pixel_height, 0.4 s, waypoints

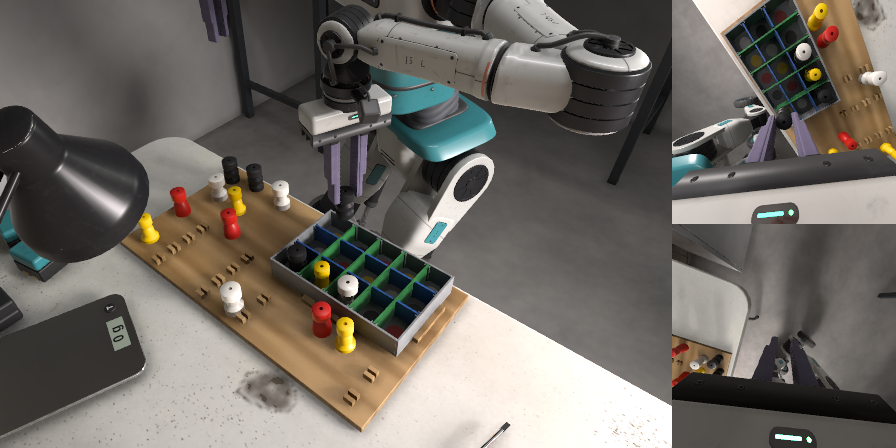R -265 459 1111, 0 100 0, 46 0 89, 24. L 10 528 642, 0 100 0, -88 0 -47, 29. Base. Camera 669, -1 68 73, 100 1 0

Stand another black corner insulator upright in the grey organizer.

R217032210500500500500 L360203130500500499471 B500500500
